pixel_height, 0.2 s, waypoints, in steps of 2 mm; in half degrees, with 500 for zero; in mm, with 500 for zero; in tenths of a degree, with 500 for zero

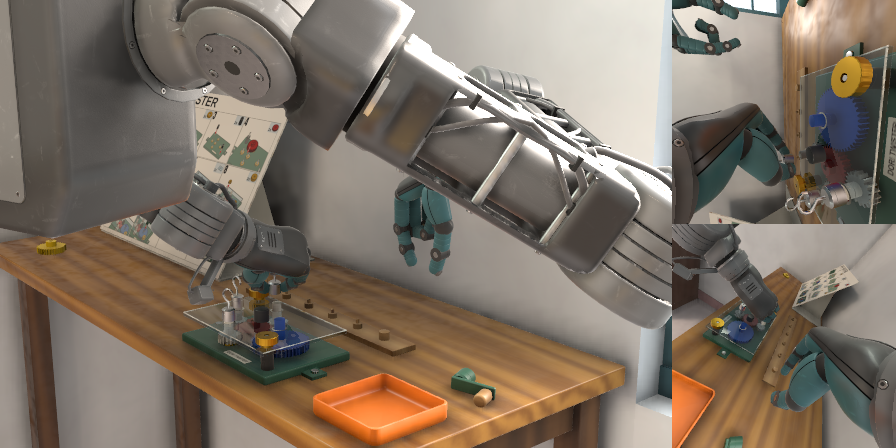R 102 335 1154, 0 100 -1, -58 1 81, 16, tips 15 25 125, 15 69 126, 6 43 74, -10 40 66. L -81 402 1266, -11 63 77, -99 3 -16, 5, tips 16 -31 124, 16 -58 126, 7 -45 63, -10 -43 56. Base. Camera 1278, 0 24 97, 100 1 0

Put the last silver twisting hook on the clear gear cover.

R422258471501499500501t500500500i499501500m500500500r500500499 L277289435505501502495t501493498i501508498m500500500r500500500 B500500500
